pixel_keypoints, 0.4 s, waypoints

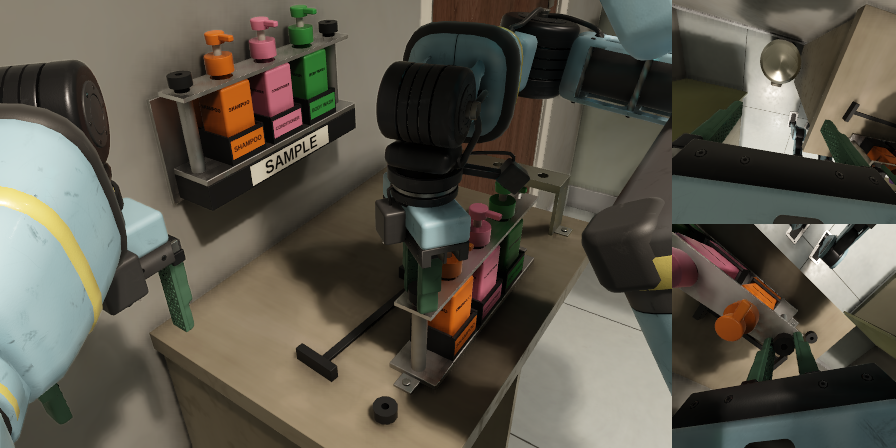R 91 71 597, 5 85 53, 25 50 -83, 27. L -176 110 462, 6 84 54, 61 -46 65, 110. Base. Camera 1309, -6 -84 -54

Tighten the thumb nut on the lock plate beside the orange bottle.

R586452499571583491595613507 B500500500
